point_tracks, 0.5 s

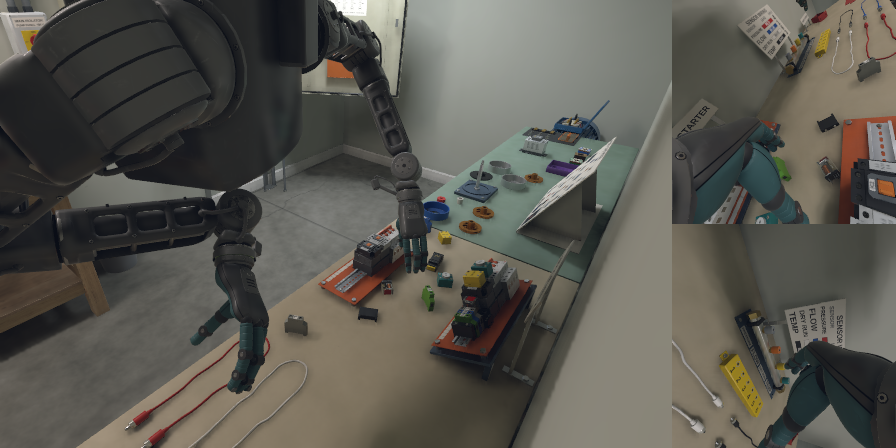R -172 201 578, -49 87 -8, 76 38 -52, 96, tips 15 -12 123, 21 106 124, 4 106 125, -13 107 122. L 181 80 999, 5 85 52, -6 -51 86, 96, tips 15 9 124, 21 -101 126, 4 -103 126, -12 -104 122. Base. Camera 687, 2 -86 -51
0: (259.8, 287.1, 0.587)
1: (196.8, 337.5, 0.608)
2: (244.4, 381.5, 0.548)
3: (0.015, -0.012, 0.123)
4: (0.021, 0.106, 0.124)
5: (0.004, 0.106, 0.125)
6: (-0.013, 0.107, 0.122)
10: (407.6, 213.8, 0.937)
11: (400.9, 241.7, 1.049)
12: (410.7, 268.1, 0.950)
13: (0.015, 0.009, 0.124)
14: (0.021, -0.101, 0.126)
15: (0.004, -0.103, 0.126)
16: (-0.012, -0.104, 0.122)
base: (0.000, 0.000, 0.000)

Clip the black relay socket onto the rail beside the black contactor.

0: (259.9, 287.0, 0.587)
1: (197.0, 337.4, 0.609)
2: (244.5, 381.4, 0.548)
10: (431.8, 210.4, 1.009)
11: (426.5, 237.7, 1.119)
12: (425.4, 260.8, 1.021)
13: (0.015, 0.009, 0.125)
14: (0.021, -0.103, 0.126)
